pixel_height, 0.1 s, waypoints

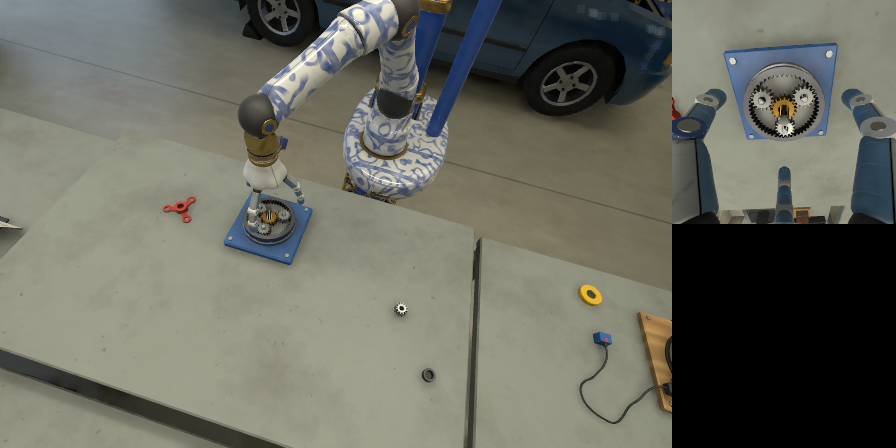R -94 660 500, 0 100 0, 65 -1 -76, 140, tips 0 -78 147, 67 39 147, -67 40 147. Base. Camera 774, 9 82 56, 99 -11 0

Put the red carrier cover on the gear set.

R261197124500499500483t500510500i492495500m508495500 B500500500
